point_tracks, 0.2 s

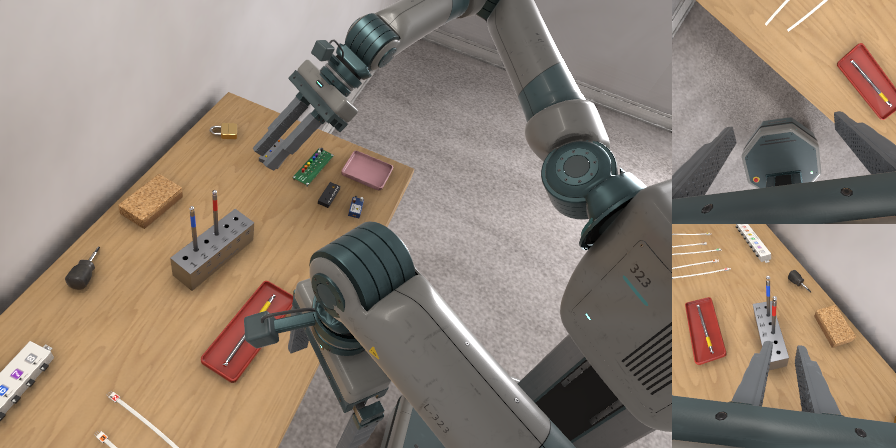R -120 -121 929, -69 69 21, -52 -68 51, 30. L -18 204 645, -15 63 76, -43 -74 52, 128. Camera 1689, 16 -63 -76
0: (313.3, 103.3, 0.904)
1: (273.0, 162.9, 0.917)
2: (259.8, 145.2, 0.942)
10: (335.4, 346.6, 0.554)
11: (296.0, 339.5, 0.684)
12: (347.4, 449.8, 0.606)

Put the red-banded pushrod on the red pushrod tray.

0: (311.5, 123.7, 0.930)
1: (265.5, 176.4, 0.920)
2: (252.0, 158.5, 0.945)
10: (335.5, 346.6, 0.554)
11: (295.9, 339.5, 0.684)
12: (347.3, 449.8, 0.607)
